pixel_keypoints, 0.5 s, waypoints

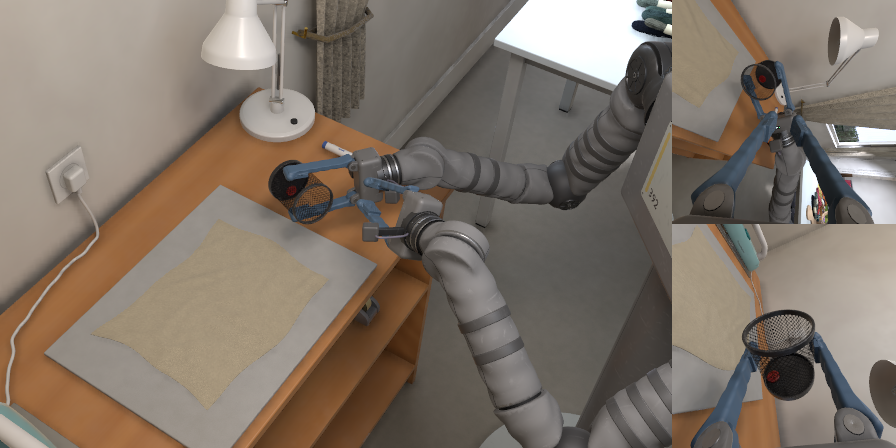R -74 -55 1562, -95 23 -19, -6 -77 -63, 79. L 59 -48 1444, -46 -37 81, 30 -92 -25, 23. Camera 1285, 2 -67 -74

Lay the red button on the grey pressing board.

R521432499459479498457427499 L521536561485491557490522561
